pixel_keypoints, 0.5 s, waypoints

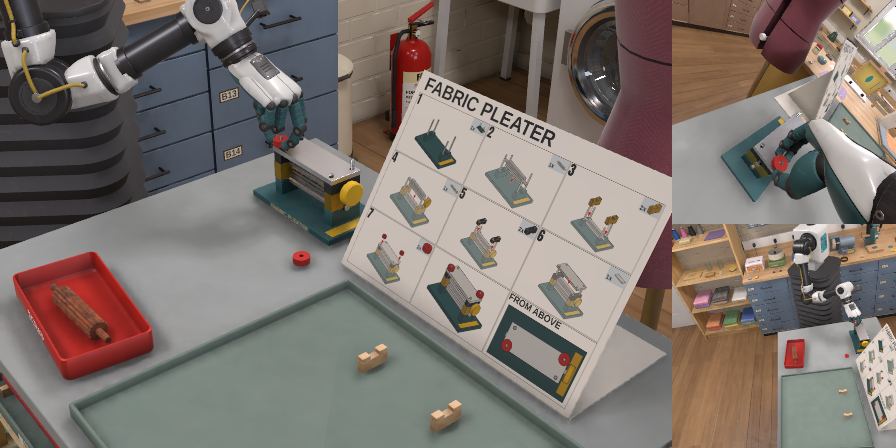R -87 -136 1516, 1 85 53, 86 27 -44, 17, tips 15 30 124, 23 63 126, 6 62 125, -10 43 56, -22 41 51. Base. Camera 786, 0 -85 -52

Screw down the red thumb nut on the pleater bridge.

R442263502446364502444374500t502518494i499490497m500493497r500499500l500500500
